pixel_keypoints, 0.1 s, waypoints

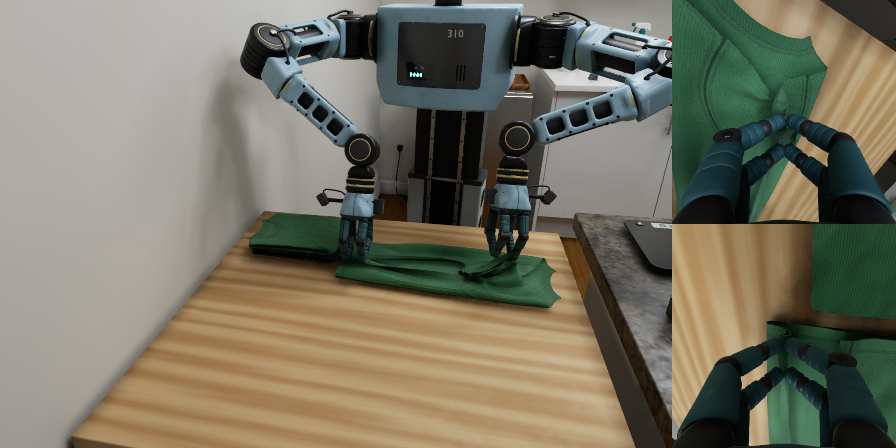R 40 66 1102, -7 99 12, 26 -10 96, 0, tips 19 -8 130, 19 8 129, -19 8 129, -19 -8 129. L 334 54 1035, -7 99 12, 7 13 -99, 0, tips 18 10 130, 19 -6 129, -19 -5 128, -19 6 129. Base. Camera 1425, -2 -90 -43

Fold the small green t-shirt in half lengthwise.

R524464519518547512520546512t500508497i500489495m500489495r500512494 L670462542667549535662548534t500492497i500511495m500509496r500490495 B500500500
